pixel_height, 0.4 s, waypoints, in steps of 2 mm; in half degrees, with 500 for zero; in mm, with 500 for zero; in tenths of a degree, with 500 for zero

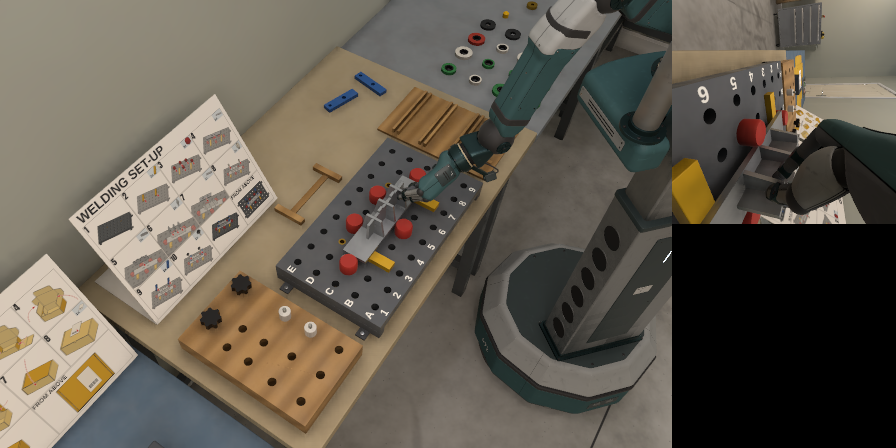R 155 1114 915, -63 71 32, -53 -9 -84, 0, tips 15 36 124, 16 55 127, 6 45 63. Base. Camera 2050, 0 80 60, 100 0 0

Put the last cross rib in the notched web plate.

R403193468500500500511t500493500i499510498m500498507 B500500500
